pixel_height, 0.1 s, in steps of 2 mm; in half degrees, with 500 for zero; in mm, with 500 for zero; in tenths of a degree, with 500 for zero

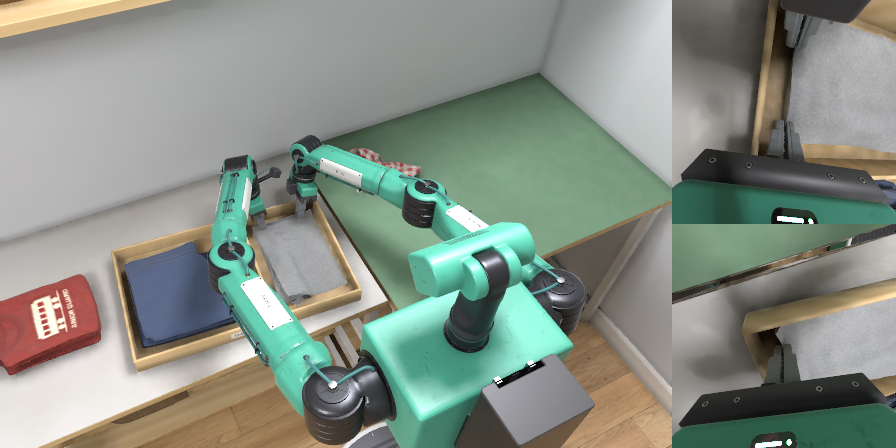R -71 1354 1182, -10 97 -22, 37 -17 -91, 2. L -178 1357 1135, 23 97 -9, 35 -17 -92, 3. Base. Camera 2166, 2 76 64, 100 -3 0

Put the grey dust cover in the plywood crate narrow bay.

R299211406500500500501 L261224404500500500499 B500500500
